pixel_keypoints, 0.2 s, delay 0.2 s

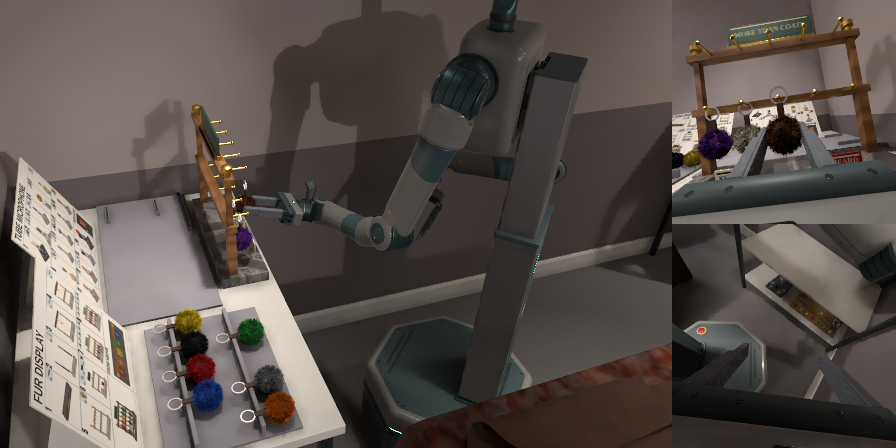R 223 9 2002, -50 86 10, -76 -49 43, 128. L -272 -57 1780, -89 -7 -45, -36 -52 78, 55. Base. Camera 1828, 5 -84 -54

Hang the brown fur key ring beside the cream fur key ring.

R583456500583519500547487500 L434478492394466489399482494 B500500500
